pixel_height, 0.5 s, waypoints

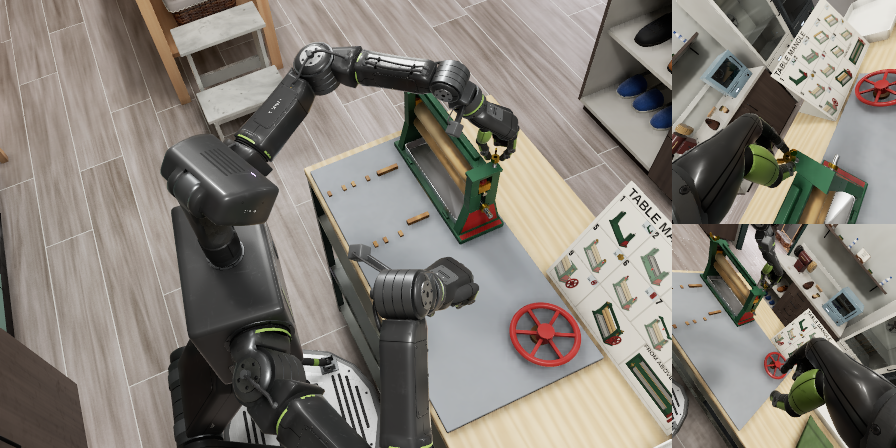R 74 917 458, 0 100 0, 70 0 71, 18, tips 15 24 124, 15 69 125, 7 44 74, -10 40 66, -22 39 59. L 236 1037 859, 2 100 0, -98 2 19, 6, tips 15 -32 124, 15 -61 125, 6 -44 68, -10 -41 59, -21 -40 54. Base. Camera 1310, -9 82 56, 99 11 0

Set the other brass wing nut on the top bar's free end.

R439300393t500500500i500500500m500500500r500500500l500500500 L494159256500500503494t500496499i501505499m500500500r500500499l501500500 B500500500
